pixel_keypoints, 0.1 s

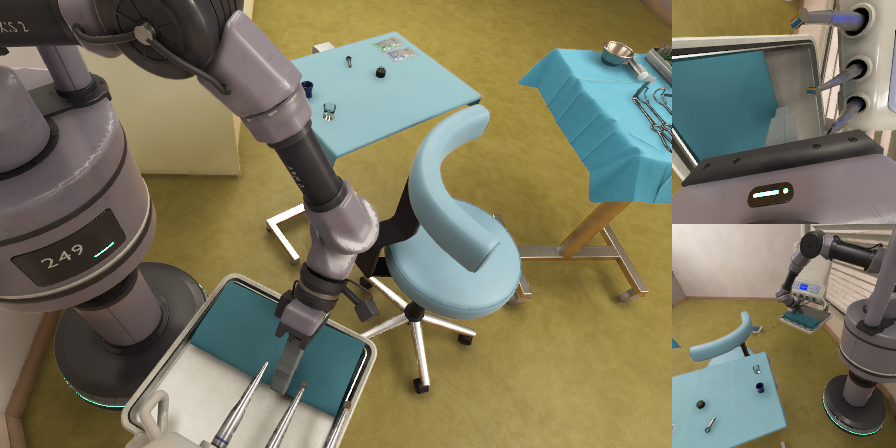R -84 241 601, -36 91 20, -25 11 -96, 0. Camera 665, 11 -59 -80

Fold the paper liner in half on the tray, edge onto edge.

R485644504459739504454749505
